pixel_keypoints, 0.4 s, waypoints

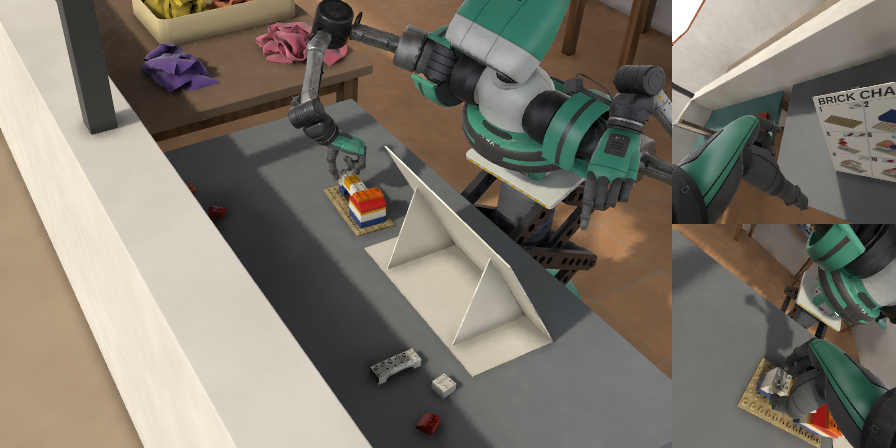R 27 -124 1942, 1 79 61, 92 -25 31, 24, tips 15 20 125, 16 73 125, 6 43 74, -10 40 66, -21 39 60. L 444 -33 1398, 0 78 63, 44 -56 70, 72, tips 15 12 123, 16 -105 124, 6 -44 75, -10 -40 69, -22 -39 63. Base. Camera 1189, 0 -78 -63

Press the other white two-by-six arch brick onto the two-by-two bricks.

R506347493498415493514408494t500500500i500500500m500500500r500500499l500500500 L768384500758453496749488504t500488501i499511501m500500499r500499498l501500497 B500499500
